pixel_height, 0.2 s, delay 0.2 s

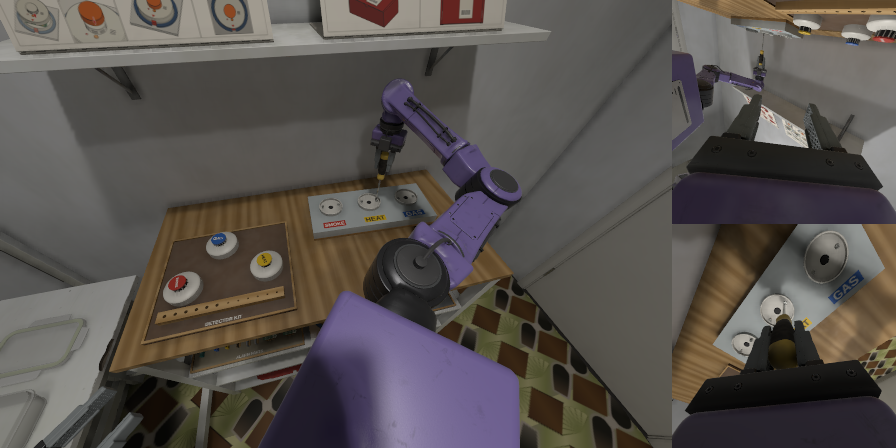R 158 436 640, -1 100 1, 90 2 -44, 30. L -344 454 11, 46 6 89, -89 0 46, 60. Base. Head -62 49. Camera 648, 0 75 66, 100 0 0

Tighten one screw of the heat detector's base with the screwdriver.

R383166206498598500491 L115407194500500500500 B500500500
